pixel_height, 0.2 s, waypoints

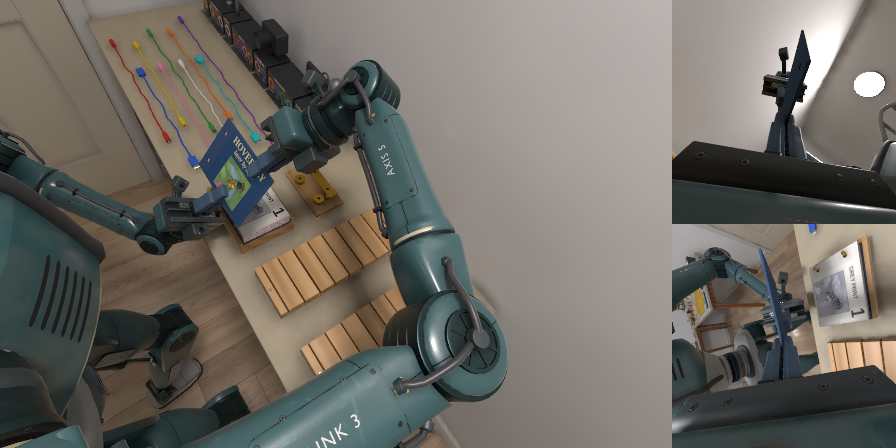R -65 415 342, -69 72 -7, 63 64 43, 2. L -124 476 337, 70 -71 5, -62 -64 -45, 2. Base. Camera 665, 12 85 52, 99 -14 0

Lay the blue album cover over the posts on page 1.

R257169250499500499524 L223192189500499500498 B500500500
